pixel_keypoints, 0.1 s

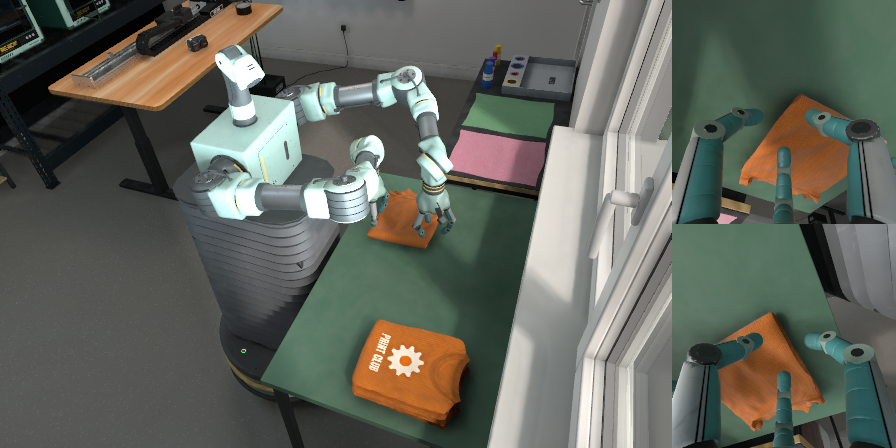R 109 -30 1523, 10 71 70, -13 -69 71, 55, tips 0 -36 147, 31 17 147, -31 18 147. L 279 9 1460, 10 70 70, -79 48 -38, 55, tips 0 35 147, 31 -18 147, -31 -18 147. Base. Camera 1094, -9 -73 -68

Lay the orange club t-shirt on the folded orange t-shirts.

R531449503536509499531481504t500500500i500500500m500500500 L594468503582525501603504504t500500500i500500500m500500500 B500500500
